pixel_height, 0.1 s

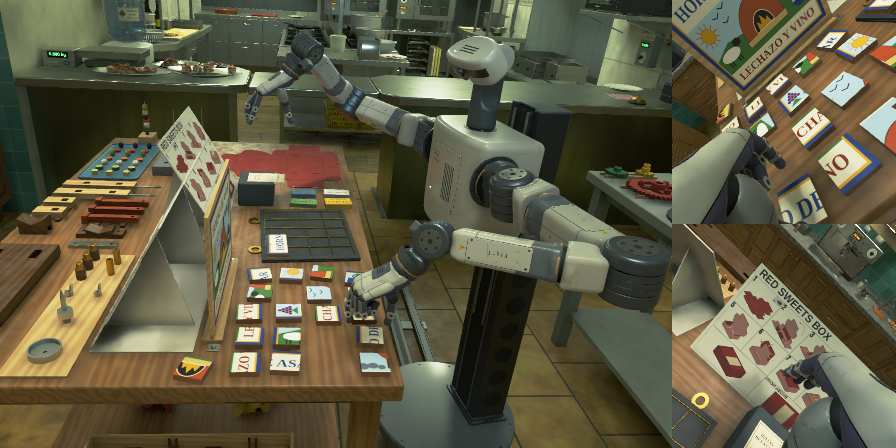R -167 383 1486, 0 100 0, -97 0 -23, 96, tips 15 -12 123, 21 106 124, 4 106 125, -13 107 122, -28 104 102. L 102 619 873, 0 100 0, 100 0 -3, 40, tips 15 -9 125, 15 -85 126, 6 -43 74, -10 -41 66, -21 -40 59. Base. Camera 667, 3 43 90, 100 -6 0

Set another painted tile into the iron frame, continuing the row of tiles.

R269119283500500500500 L370322041500500500500t500500500m500500500r500500500l500500500 B500500500
